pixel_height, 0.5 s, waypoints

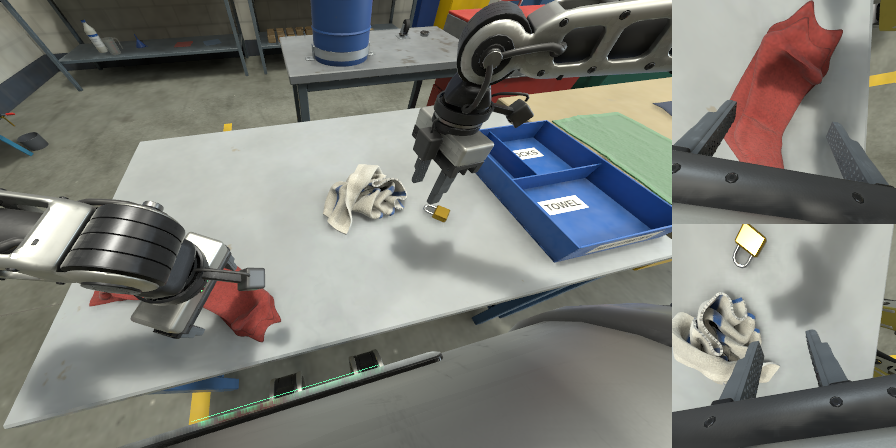R 165 290 296, 0 100 0, 30 0 -95, 46. L -201 365 121, -16 98 14, -26 9 -96, 95. Base. Head -14 54. Camera 453, 0 81 59, 100 0 0

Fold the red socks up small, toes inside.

R426185163 L247303073495552513504 B500500500
